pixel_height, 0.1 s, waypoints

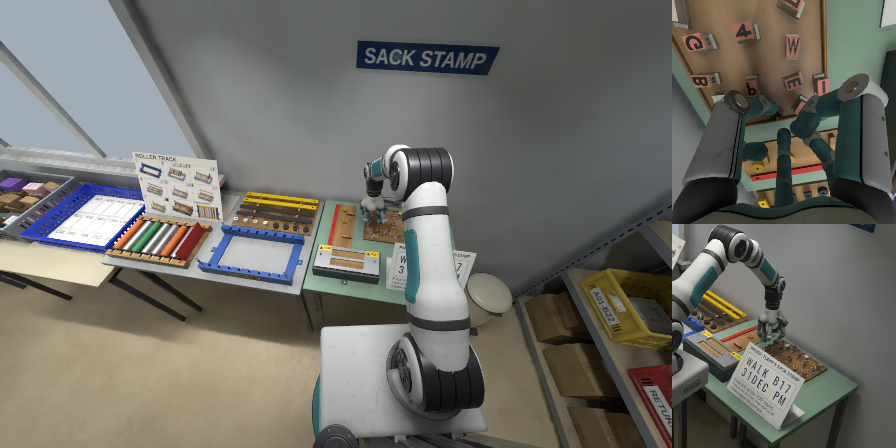R 165 780 654, 8 99 -7, -96 5 -27, 22, tips 0 -26 145, 26 -9 109, 9 13 143, -9 13 142, -26 -8 108. Base. Camera 851, 0 78 62, 100 0 0

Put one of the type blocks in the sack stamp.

R369218056500493500505t500500501i500500501m502503503r498503504l500500500 B500500500
